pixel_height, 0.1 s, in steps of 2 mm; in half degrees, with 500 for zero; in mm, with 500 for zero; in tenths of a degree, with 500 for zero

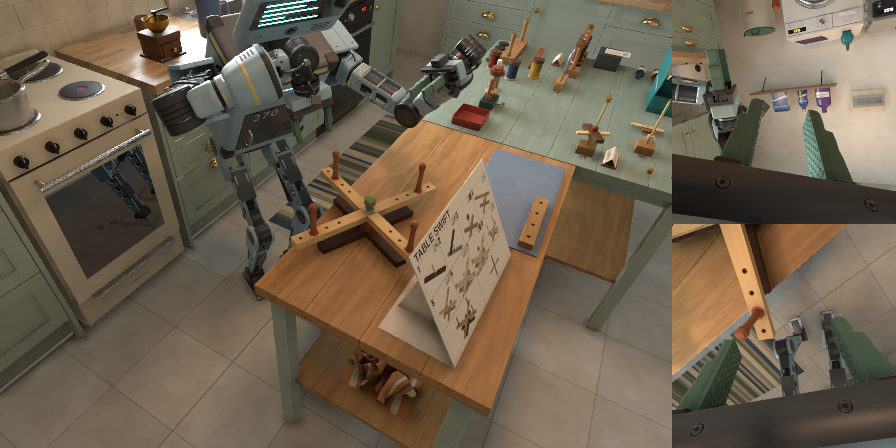R -40 602 1033, 14 99 5, -84 14 -52, 80. L 236 509 1099, -71 27 -65, 56 -35 -75, 36. Base. Camera 1661, 2 67 75, 100 -3 0

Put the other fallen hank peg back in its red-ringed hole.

R301131541502500492500 L419091576 B500500500
